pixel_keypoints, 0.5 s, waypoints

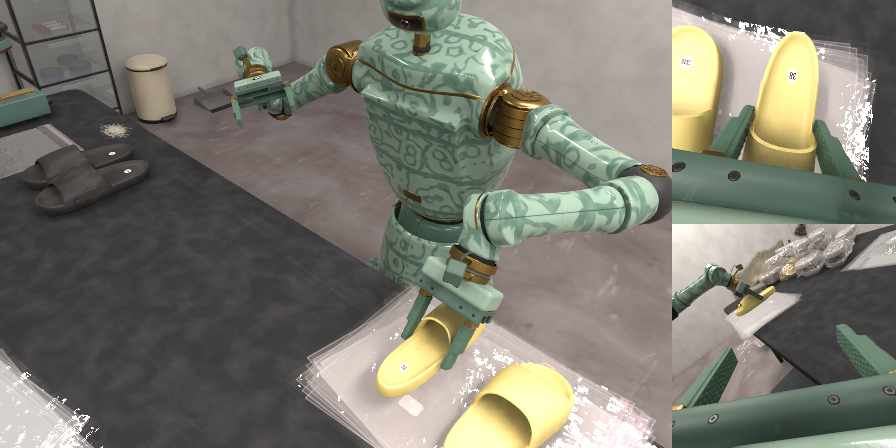R -155 -246 1142, 24 71 -66, -96 27 -5, 110. L 136 179 756, -40 89 21, -67 -44 60, 64. Camera 1419, 0 -81 -59

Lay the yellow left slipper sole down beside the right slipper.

R422290500 L630592500573671504611717513
